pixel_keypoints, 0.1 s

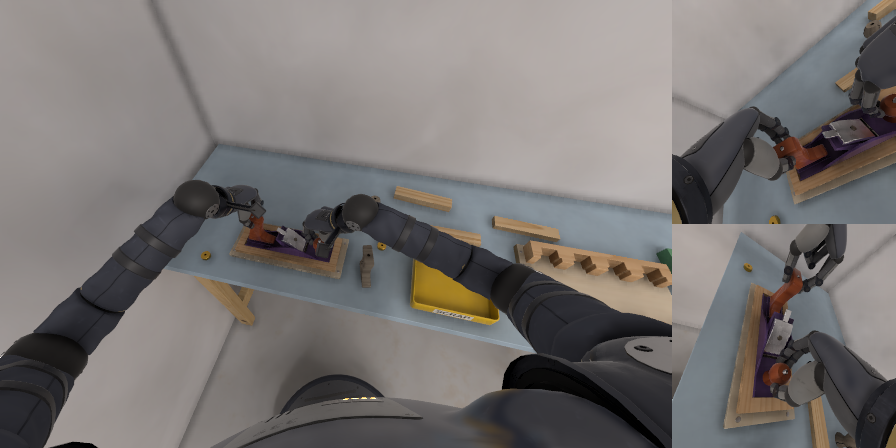R -44 50 720, 0 58 82, -81 -48 34, 29, tips 15 23 124, 24 67 126, 5 67 125, -10 42 56, -22 42 51. L -213 -14 698, -1 57 82, -20 81 -55, 19, tips 14 -29 124, 23 -62 125, 5 -62 125, -10 -43 56, -22 -42 51. Base. Head -9 55. Camera 679, 0 -58 -82

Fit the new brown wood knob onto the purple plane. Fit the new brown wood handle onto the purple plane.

R480486501488531504477522497t501522494i498486496m501491497r500501499l500500500 L404446505416498510419487498t501480494i499509497m500511495r500501500l501500500 B500500500
